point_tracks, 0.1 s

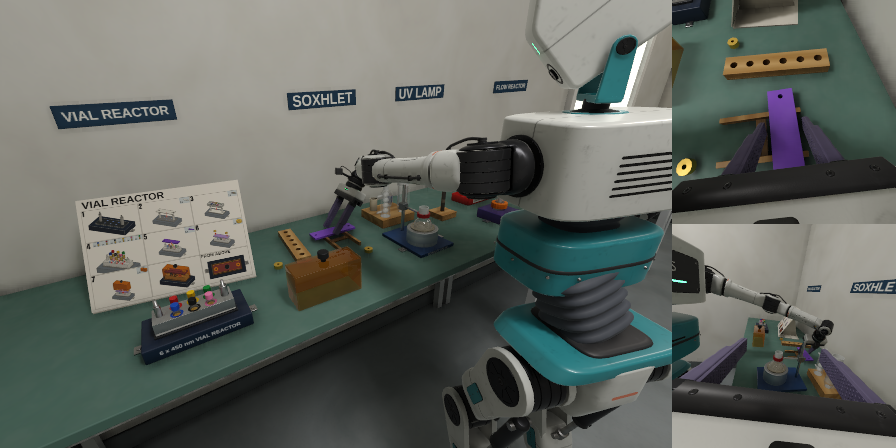R 530 -213 1026, -95 22 -21, -28 -40 87, 128. L -16 14 1148, -47 88 7, -49 -33 80, 64. Base. Camera 1331, -5 -91 -41
0: (523.8, 153.0, 1.051)
1: (511.4, 164.4, 0.961)
2: (478.8, 154.5, 1.090)
10: (346.0, 198.4, 1.139)
11: (325.5, 223.1, 1.182)
12: (336.3, 230.8, 1.114)
base: (0.000, 0.000, 0.000)

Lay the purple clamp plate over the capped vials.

0: (523.9, 153.0, 1.051)
1: (511.4, 164.3, 0.961)
2: (478.8, 154.5, 1.090)
10: (346.3, 198.9, 1.141)
11: (328.1, 225.2, 1.167)
12: (333.7, 229.3, 1.132)
